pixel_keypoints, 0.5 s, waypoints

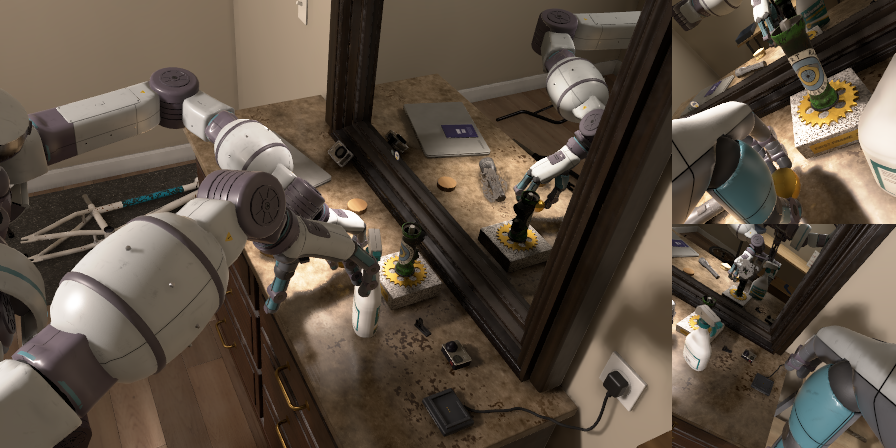R -28 103 986, -5 75 66, 92 -21 32, 119, tips 21 -14 152, 30 130 154, 6 130 155. L 20 81 1566, -3 73 68, -78 41 -48, 37, tips 22 -28 153, 30 -84 154, 5 -85 155. Base. Camera 2052, 5 -75 -66

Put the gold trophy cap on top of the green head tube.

R484512500 L545414419536485423543469425t501484497i500510498m500506498 B500500500
